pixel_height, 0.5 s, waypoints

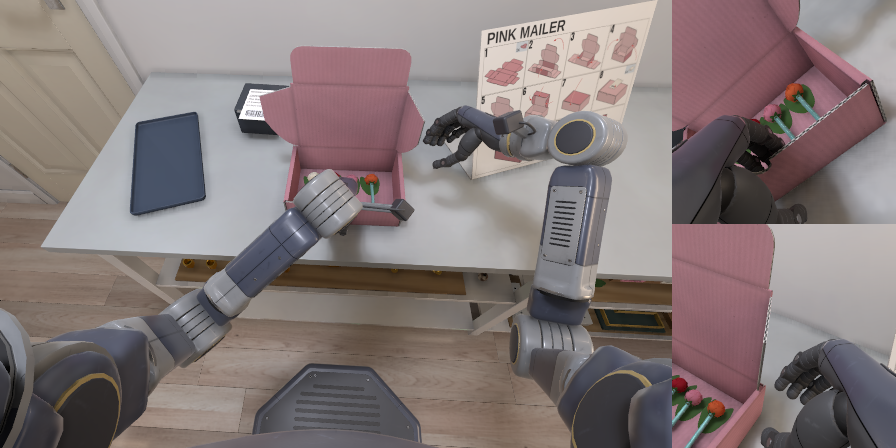R 190 426 433, -51 85 11, -13 -21 97, 38, tips 15 20 124, 22 73 126, 4 73 126, -13 74 122, -27 76 109. L 17 525 343, 0 100 0, -10 0 -99, 45, tips 15 -20 124, 22 -82 127, 4 -78 127, -12 -74 122, -28 -75 110. Base. Camera 563, 0 85 53, 100 0 0

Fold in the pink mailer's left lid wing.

R429157140498503493500t500500500i500499500m500501500r500500500l500500500 L320184122502505488494t500500500i499508499m500504498r500500500l500500500 B500500500
